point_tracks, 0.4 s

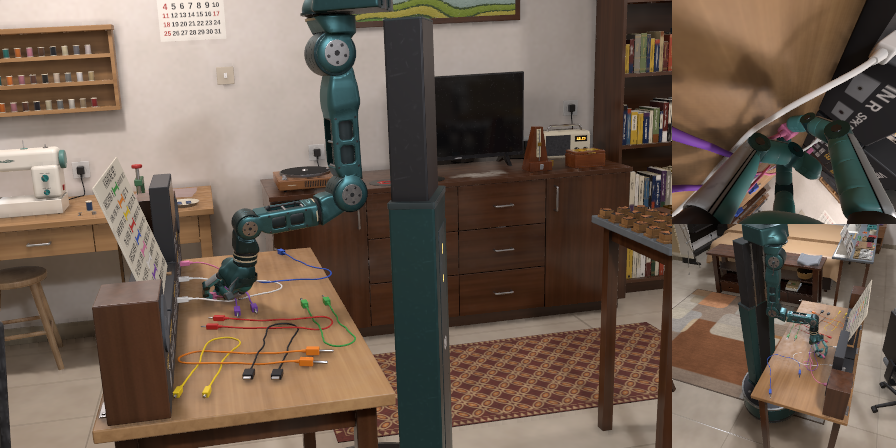R -314 189 1966, -60 57 56, -59 -79 18, 21, tips 0 30 107, 11 6 149, -12 7 149. Base. Camera 628, -5 -97 -23
0: (238.1, 271.2, 1.899)
1: (217.8, 302.5, 1.962)
2: (209.0, 289.8, 1.969)
3: (0.000, 0.030, 0.107)
4: (0.011, 0.006, 0.149)
5: (-0.012, 0.007, 0.149)
base: (0.000, 0.000, 0.000)

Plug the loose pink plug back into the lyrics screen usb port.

0: (239.1, 266.6, 1.897)
1: (216.7, 296.0, 1.960)
2: (210.9, 287.9, 1.965)
3: (0.000, 0.030, 0.105)
4: (-0.007, -0.003, 0.137)
5: (0.006, -0.003, 0.138)
